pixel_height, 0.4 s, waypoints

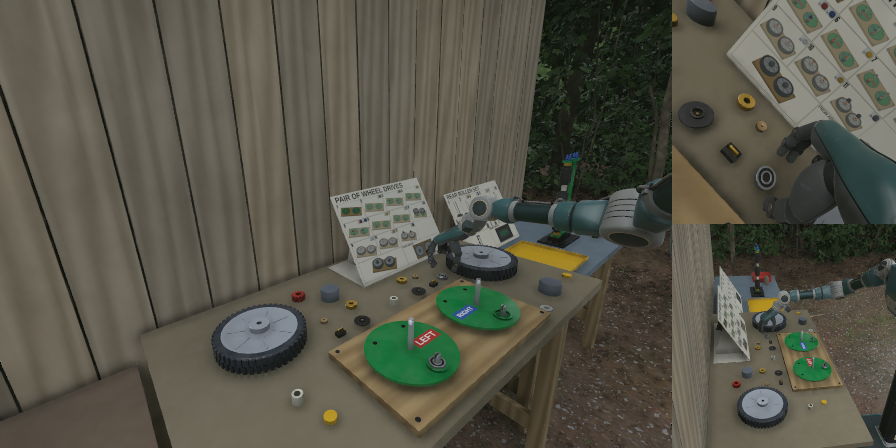R 316 457 938, -1 100 0, -79 -1 62, 49, tips 15 15 125, 24 79 126, 6 79 125, -10 40 66, -22 39 59. Base. Camera 501, -2 31 95, 100 5 0

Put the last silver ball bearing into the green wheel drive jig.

R442267035501500500494t500505500i500495500m500495500r500500499l500500500 B500500500
